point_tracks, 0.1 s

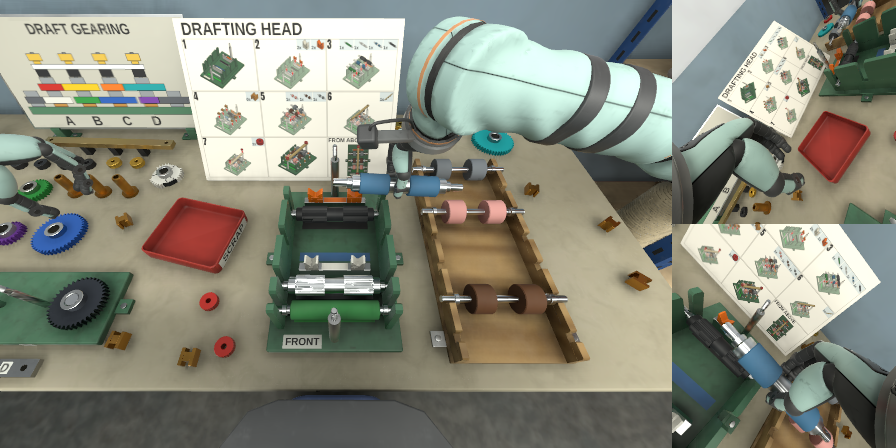R 94 -59 416, 0 73 68, 0 -68 73, 18, tips 13 25 104, 18 55 105, 3 56 106. L -345 -33 345, 0 56 83, -43 75 -51, 30, tips 12 -18 104, 17 -61 105, 3 -61 105. Base. Head 0 42. Camera 459, 0 -56 -83
0: (410.5, 104.4, 0.334)
1: (397.8, 192.1, 0.402)
2: (393.7, 177.6, 0.430)
3: (0.013, 0.025, 0.104)
4: (0.018, 0.055, 0.105)
5: (0.003, 0.056, 0.106)
10: (-44.1, 113.3, 0.245)
11: (46.0, 211.6, 0.332)
12: (82.7, 184.1, 0.357)
13: (0.012, -0.018, 0.104)
14: (0.017, -0.061, 0.105)
15: (0.003, -0.061, 0.105)
base: (0.000, 0.000, 0.000)
head: (0.002, 0.734)

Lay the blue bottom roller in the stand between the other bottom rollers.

0: (369.1, 117.0, 0.319)
1: (363.1, 203.5, 0.391)
2: (361.9, 193.8, 0.408)
3: (0.015, 0.045, 0.096)
4: (0.017, 0.041, 0.100)
5: (0.004, 0.045, 0.102)
10: (-45.0, 113.6, 0.245)
11: (45.6, 211.9, 0.332)
12: (82.4, 184.3, 0.357)
14: (0.017, -0.060, 0.105)
head: (0.000, 0.732)
